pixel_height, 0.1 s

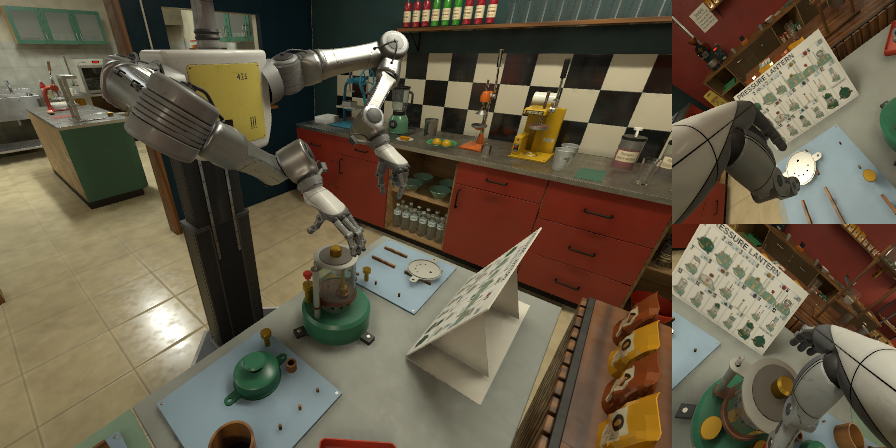R -3 437 697, 2 100 -2, 75 -3 -67, 104, tips 6 -31 122, 25 132 121, 7 132 122, -11 133 118. L 170 397 921, 0 100 0, -75 0 66, 25, tips 14 -22 134, 16 -80 135, 7 -47 80, -11 -43 71. Base. Camera 700, 0 48 88, 100 0 0

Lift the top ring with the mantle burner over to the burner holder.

R335251232500500499499t500500500i500501500m500500500r500499500 L389192303500500500499t500500500i500500500m500500500r500500500 B500500500
